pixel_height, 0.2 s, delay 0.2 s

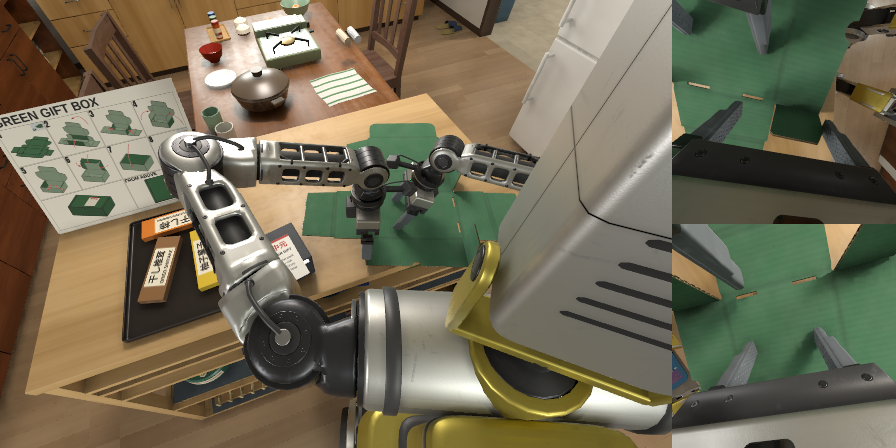R 124 644 494, -38 92 2, 5 0 100, 80. L 38 611 408, 0 100 0, -5 0 -100, 110. Base. Camera 662, -4 81 58, 100 5 0

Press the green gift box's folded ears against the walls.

R396214003500500499500 L365223067505500500499 B500500500
